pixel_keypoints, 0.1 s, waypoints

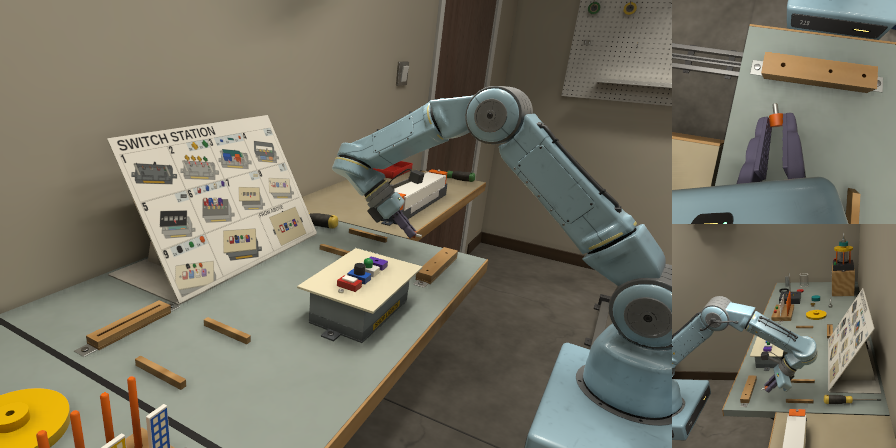R 161 16 1097, 63 78 -1, -24 18 -95, 14. Camera 437, 5 -94 -34

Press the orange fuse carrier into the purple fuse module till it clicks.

R545425448567504434568503445
